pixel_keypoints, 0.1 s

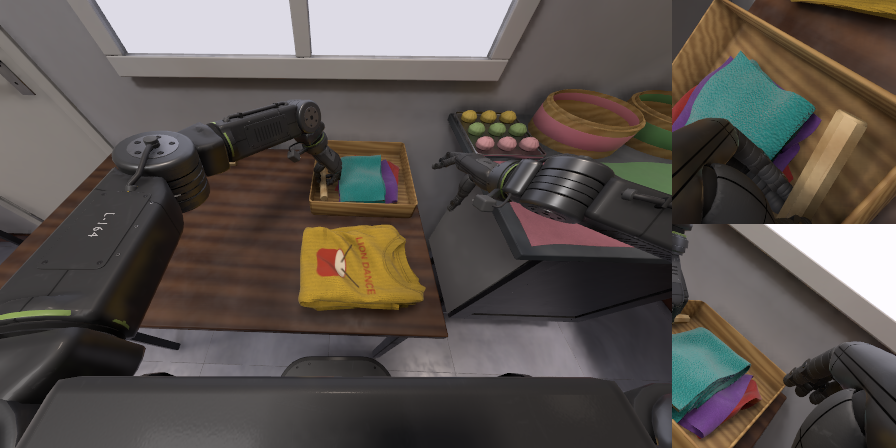R 231 -82 478, -20 30 93, -17 -95 27, 81, tips 12 -10 103, 18 88 105, 3 89 106, -11 90 102, -24 88 86. L -34 -126 660, -26 44 86, -95 -26 -15, 13, tips 13 -25 104, 13 -52 105, 3 -49 104, -11 -45 101, -23 -47 92. Base. Head 0 54. Camera 1267, 0 -59 -81

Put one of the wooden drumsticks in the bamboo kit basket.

R654391500614474500600410500t500500501i500501499m500500500r500499500l500500500 L498394509484436509491439506t502473489i503518493m502507497r500499500l500499500 B500500500 E501500
